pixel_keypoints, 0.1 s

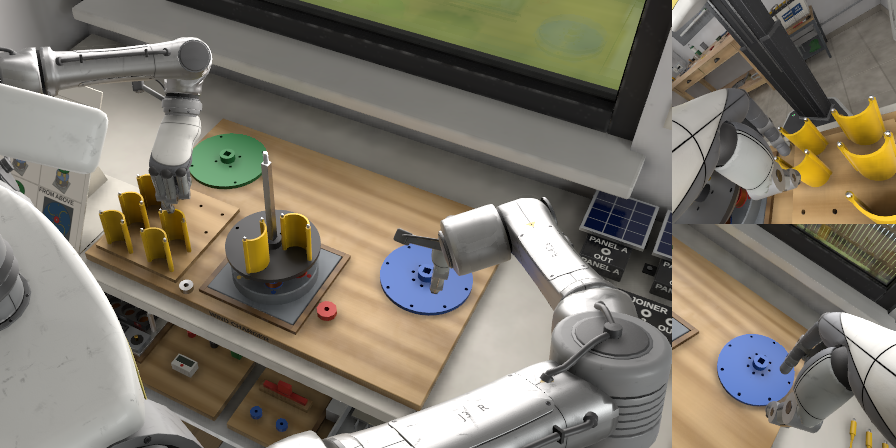R 160 75 1247, -16 65 74, 32 -68 66, 23, tips 14 23 134, 17 78 136, 7 47 80, -11 44 71. L -280 -43 1384, -1 76 65, 12 -64 75, 9, tips 16 -32 135, 17 -69 135, 7 -47 80, -11 -44 71. Camera 1086, 0 -70 -72

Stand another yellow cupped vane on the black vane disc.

R623495500598587499604554502t500500500i500500500m500500500r500500500 L330390508340468506337480511t501494500i500505500m500500500r500500500
